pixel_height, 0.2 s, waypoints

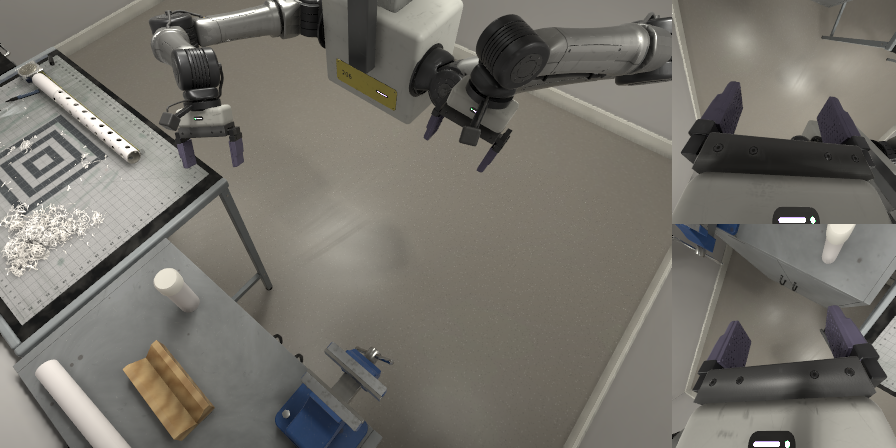R -278 646 544, 4 81 -59, -99 10 8, 94. L 185 547 477, -22 97 -9, -79 -13 60, 94. Base. Camera 978, -4 86 51, 100 4 0

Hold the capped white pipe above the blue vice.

R206177292492507505500 L458144431
